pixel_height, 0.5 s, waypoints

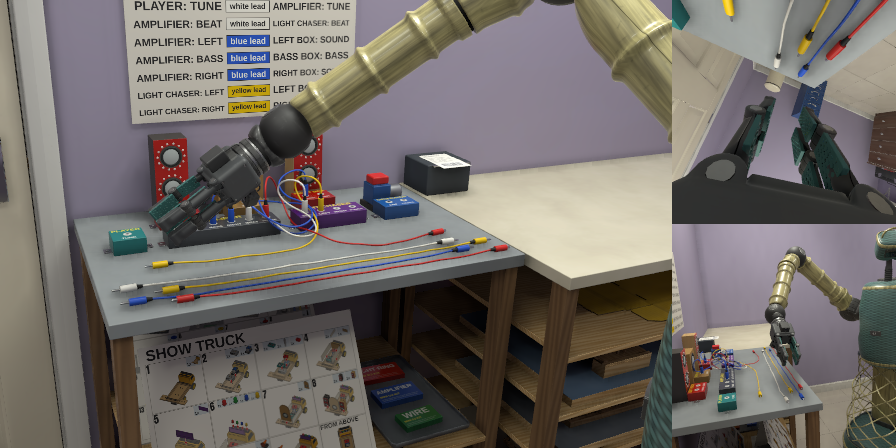R -246 378 1034, -75 55 -38, 49 7 -87, 34. Base. Camera 503, 1 34 94, 100 -3 0

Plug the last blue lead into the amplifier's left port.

R159261068488509505500 B500500500
